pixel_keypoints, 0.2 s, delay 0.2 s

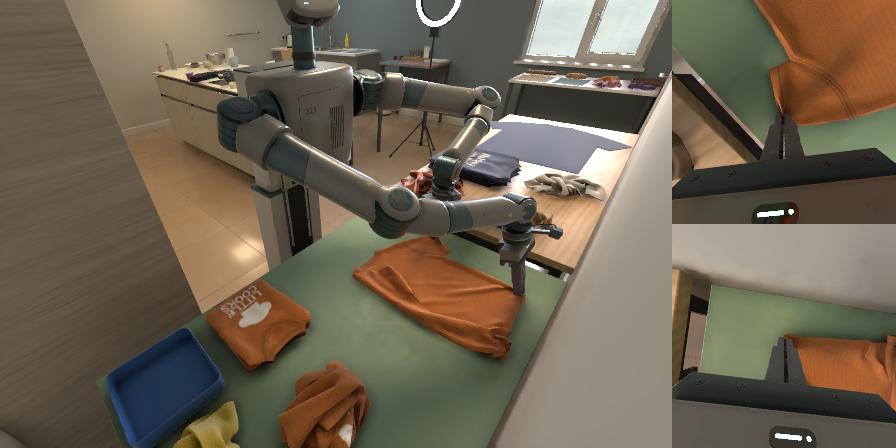R 525 190 883, 25 89 38, -69 44 -58, 3. L 356 39 1114, 3 82 57, -95 20 -23, 4. Base. Camera 699, -4 -82 -57

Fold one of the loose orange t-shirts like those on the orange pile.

R679545495682596494680600500 L602470496593513495600510497 B500500500
